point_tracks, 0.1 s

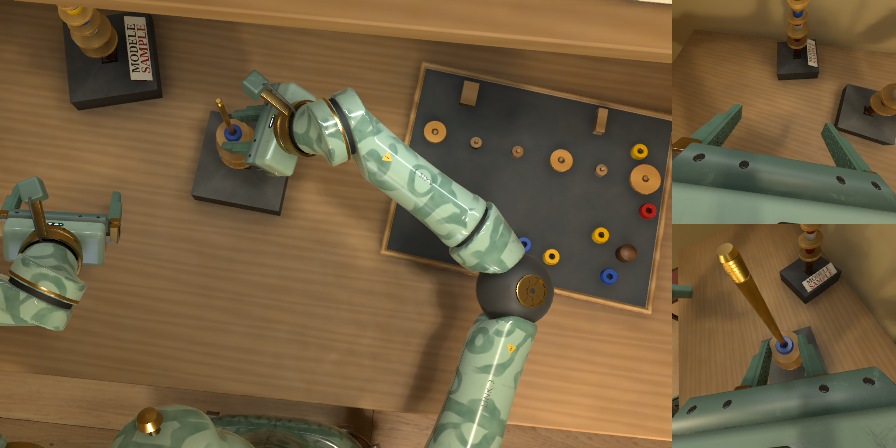R -135 -127 1011, -68 -7 73, 29 -94 18, 36. L -350 -33 960, -17 -51 84, 97 6 24, 110. Base. Camera 1154, 0 -19 -98
0: (291.8, 128.3, 0.923)
1: (230.0, 149.6, 1.006)
2: (242.9, 112.1, 1.016)
10: (52.7, 247.2, 0.859)
11: (118.2, 201.3, 0.975)
12: (13.0, 194.6, 0.945)
base: (0.000, 0.000, 0.000)

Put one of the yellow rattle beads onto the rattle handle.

0: (327.0, 135.5, 0.914)
1: (261.7, 156.3, 0.997)
2: (274.3, 118.4, 1.007)
10: (53.1, 247.4, 0.859)
11: (118.5, 201.5, 0.975)
12: (13.3, 194.7, 0.944)
